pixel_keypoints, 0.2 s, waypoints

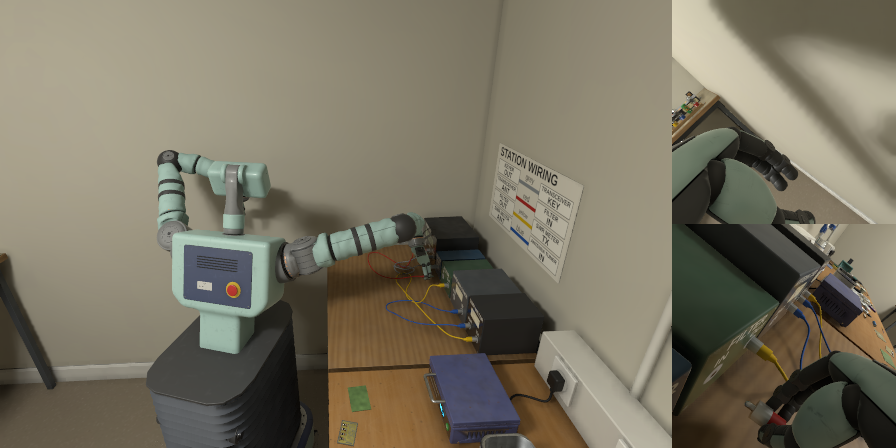R 340 195 1397, 20 89 41, 1 42 -91, 10, tips 13 27 104, 20 50 106, 6 50 104. L -405 -30 1528, 8 82 57, 96 8 -26, 28, tips 13 -19 105, 20 -59 105, 5 -60 105. Base. Camera 822, -4 -91 -42

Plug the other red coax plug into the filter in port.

R590534500594573496594577504t502510497i499492498m500497499 L395450500408488499395487501t500500500i499500500m499500500 B501500500
